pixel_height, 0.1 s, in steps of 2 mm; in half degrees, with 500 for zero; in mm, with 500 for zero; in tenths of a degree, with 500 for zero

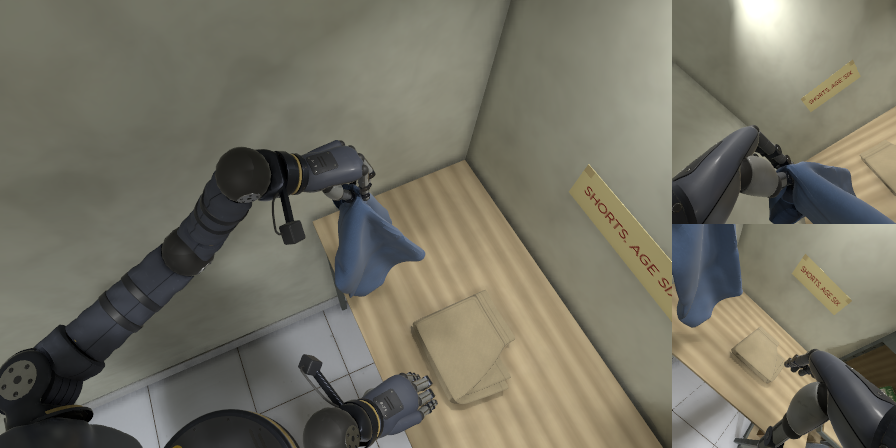R 21 833 86, 0 100 0, 86 0 50, 96, tips 15 -12 123, 21 106 124, 4 106 125, -13 107 122, -28 104 102. L -17 643 387, 28 95 13, -86 31 -41, 0, tips 14 -38 125, 22 -51 126, 6 -52 126, -13 -47 122, -27 -49 109. Base. Camera 1916, -8 89 46, 100 9 0

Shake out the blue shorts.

R391398541500500500500 L371201614492500515500t505461480i497523489m499512494r500500499l500500500 B500500500
